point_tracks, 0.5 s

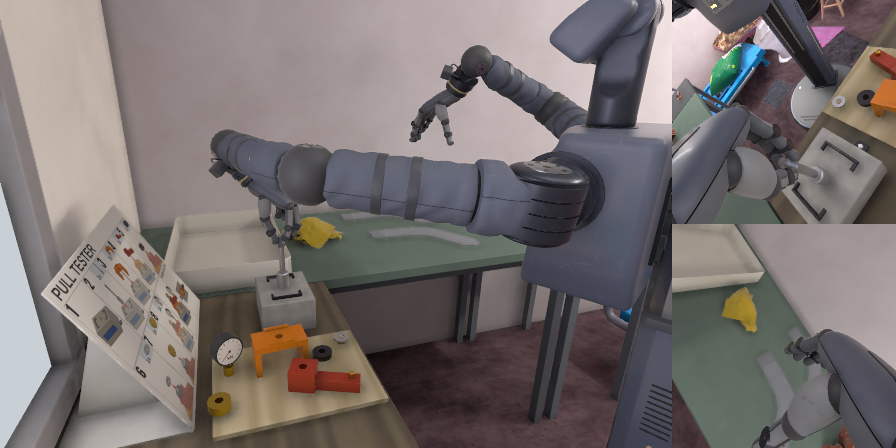R 261 -233 1118, 1 95 32, -70 -22 68, 96, tips 15 -12 123, 21 106 124, 4 106 125, -13 107 122, -28 104 102. L -123 32 889, 1 95 32, -99 -4 15, 3, tips 15 -37 124, 24 -56 125, 5 -56 125, -10 -43 56, -22 -42 51. Base. Camera 505, -1 -95 -32
0: (433.0, 92.5, 1.080)
1: (448.9, 140.1, 1.079)
2: (412.6, 136.8, 1.158)
3: (0.015, -0.012, 0.123)
4: (0.021, 0.106, 0.124)
5: (0.004, 0.106, 0.125)
6: (-0.013, 0.107, 0.122)
7: (-0.028, 0.104, 0.102)
10: (275.6, 183.8, 0.850)
11: (273.6, 237.3, 0.890)
12: (283.8, 237.8, 0.887)
13: (0.015, -0.037, 0.124)
14: (0.024, -0.056, 0.125)
15: (0.005, -0.056, 0.125)
16: (-0.010, -0.043, 0.056)
17: (-0.022, -0.042, 0.051)
base: (0.000, 0.000, 0.000)

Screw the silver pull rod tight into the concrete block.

0: (433.2, 92.4, 1.080)
1: (449.1, 140.0, 1.079)
2: (412.7, 136.7, 1.158)
10: (275.7, 183.9, 0.849)
11: (272.3, 238.9, 0.881)
12: (285.3, 236.6, 0.894)
13: (0.016, -0.034, 0.124)
14: (0.024, -0.060, 0.125)
15: (0.005, -0.059, 0.125)
16: (-0.011, -0.043, 0.055)
